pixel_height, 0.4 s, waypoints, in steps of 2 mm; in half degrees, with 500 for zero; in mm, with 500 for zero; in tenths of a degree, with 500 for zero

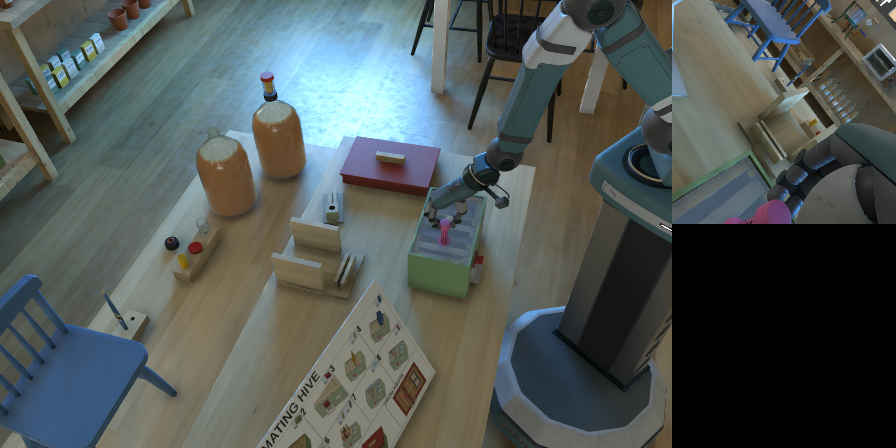R 174 1066 956, 0 100 3, -100 0 5, 19, tips 16 30 124, 21 64 125, 4 63 125. Base. Camera 2065, -6 74 67, 100 8 0

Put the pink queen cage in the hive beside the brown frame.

R445230485500500500485t500509498i500494498m500495498 B500500500
